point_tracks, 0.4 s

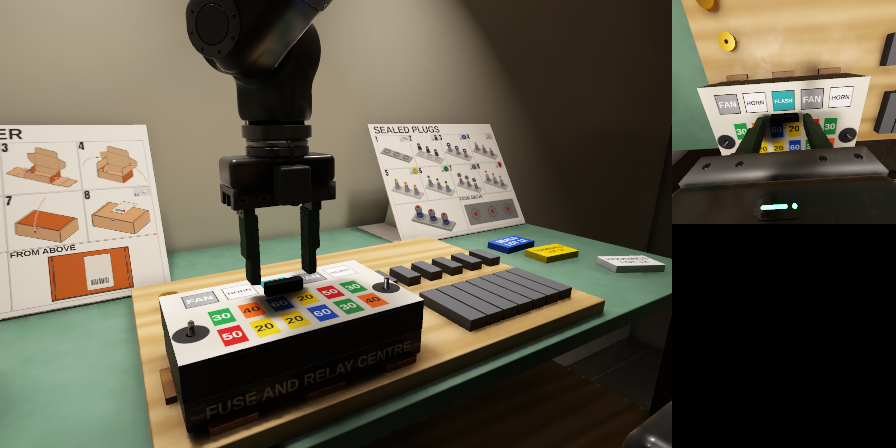R -59 47 437, 0 97 25, 86 -13 49, 54. Camera 270, 0 -97 -25
0: (276.9, 155.1, 0.407)
1: (248.3, 271.9, 0.419)
2: (311.3, 259.7, 0.455)

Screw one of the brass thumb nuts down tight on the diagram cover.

0: (234.2, 149.4, 0.427)
1: (223.1, 266.5, 0.423)
2: (256.7, 246.0, 0.491)
